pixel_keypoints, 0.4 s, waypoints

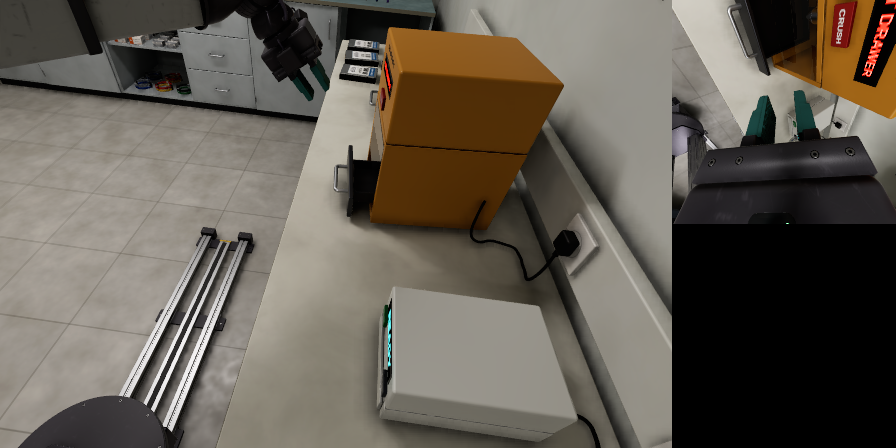R -38 -265 667, 53 60 60, 85 -36 -39, 26. Camera 1441, 7 -70 -71

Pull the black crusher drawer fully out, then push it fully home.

R445291612470370600487355603
